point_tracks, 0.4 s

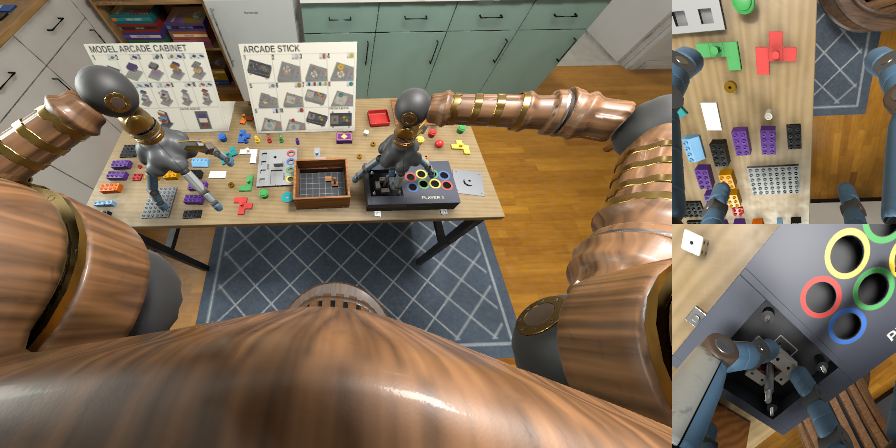R 200 -159 786, 7 41 91, 2 91 -41, 24, tips 0 -21 179, 132 0 168, 0 23 179, -132 0 168. L -410 -122 663, 0 41 91, 69 66 -30, 195, tips 0 110 179, 110 0 179, 0 -110 179, -110 0 179. Base. Camera 1523, 0 -41 -91
0: (398.3, 154.1, 0.677)
1: (391.1, 172.4, 0.795)
2: (392.6, 182.8, 0.777)
3: (0.000, -0.021, 0.179)
4: (0.132, 0.000, 0.168)
5: (0.000, 0.023, 0.179)
6: (-0.132, 0.000, 0.168)
10: (169.1, 153.6, 0.553)
11: (216.1, 204.7, 0.631)
12: (178.7, 160.9, 0.695)
13: (0.000, 0.110, 0.179)
14: (0.110, 0.000, 0.179)
15: (0.000, -0.110, 0.179)
16: (-0.110, 0.000, 0.179)
base: (0.000, 0.000, 0.000)

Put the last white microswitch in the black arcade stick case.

0: (397.9, 156.5, 0.688)
1: (391.0, 176.1, 0.803)
2: (392.2, 182.8, 0.791)
3: (0.000, -0.017, 0.178)
5: (0.000, 0.018, 0.176)
10: (169.0, 153.7, 0.553)
11: (216.1, 204.8, 0.631)
12: (178.7, 160.9, 0.695)
